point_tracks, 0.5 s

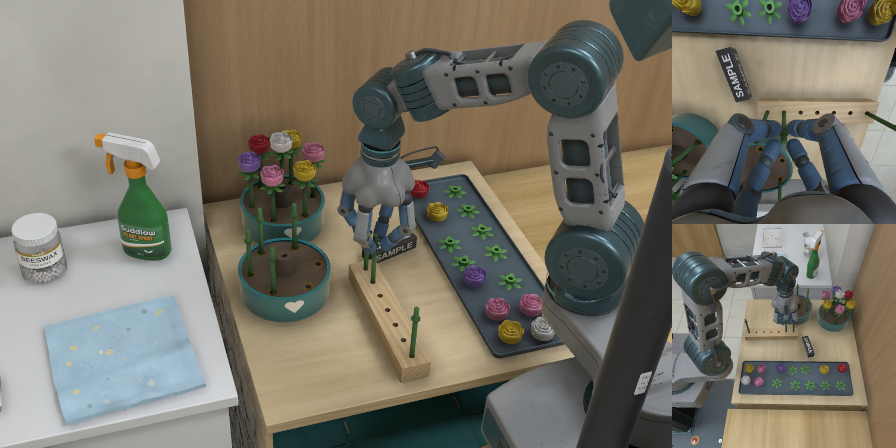R 63 21 1442, -2 77 63, -44 56 -70, 18, tips 0 -18 157, 19 0 157, 0 19 158, -18 0 158. Base. Camera 1059, 2 -78 -63
0: (377.8, 176.4, 1.366)
1: (378.8, 229.6, 1.455)
2: (369.3, 243.0, 1.428)
3: (0.000, -0.018, 0.157)
4: (0.019, 0.000, 0.157)
5: (0.000, 0.019, 0.158)
6: (-0.018, 0.000, 0.158)
base: (0.000, 0.000, 0.000)

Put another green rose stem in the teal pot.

0: (378.1, 177.6, 1.367)
1: (377.9, 232.4, 1.452)
2: (370.7, 242.3, 1.433)
3: (0.000, -0.013, 0.158)
4: (0.014, 0.000, 0.157)
5: (0.000, 0.014, 0.158)
6: (-0.013, 0.000, 0.158)
